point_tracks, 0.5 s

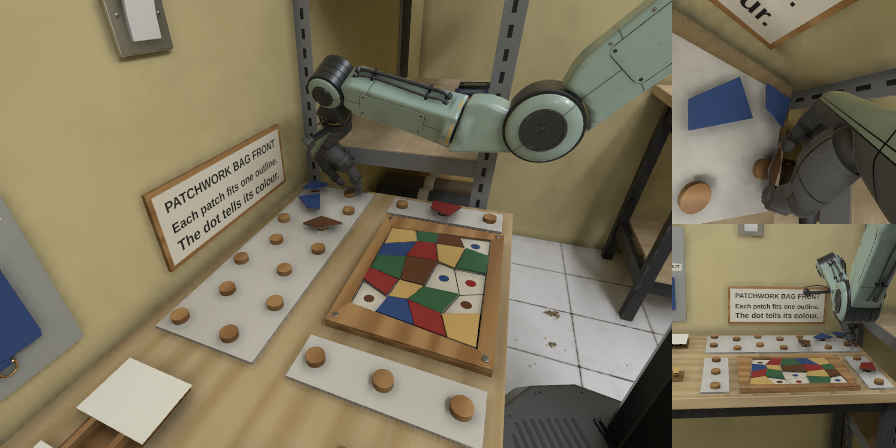R 27 -99 845, 50 71 50, -54 -20 81, 33, tips 20 20 149, 20 91 150, 8 53 90, -13 49 80. Base. Camera 384, -4 -85 -53
0: (320.2, 138.7, 0.784)
1: (353.2, 181.9, 0.823)
2: (340.4, 179.7, 0.866)
3: (0.020, 0.020, 0.149)
4: (0.020, 0.091, 0.150)
5: (0.008, 0.053, 0.090)
6: (-0.013, 0.049, 0.080)
base: (0.000, 0.000, 0.000)

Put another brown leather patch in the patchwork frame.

0: (320.4, 143.0, 0.790)
1: (352.9, 185.7, 0.829)
2: (340.7, 183.3, 0.871)
3: (0.020, 0.022, 0.149)
